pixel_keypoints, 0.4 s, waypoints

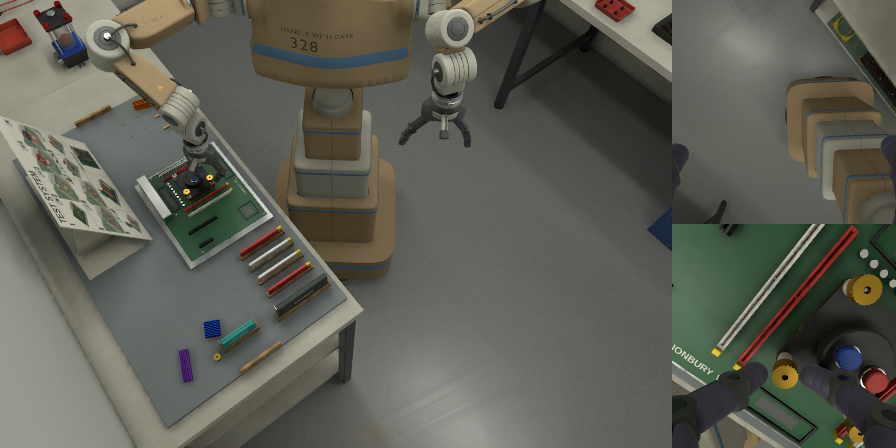R -354 -132 1547, 1 47 88, -97 -23 13, 21, tips 0 -19 146, 0 19 146. L 227 -189 1262, 1 47 88, -100 -4 3, 126, tips 0 75 146, 0 -74 147. Base. Camera 1388, 0 -47 -88

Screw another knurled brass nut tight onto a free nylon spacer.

R364391500378424505369433496t500505500i500496500 L606325500566374500629377500 B500500500
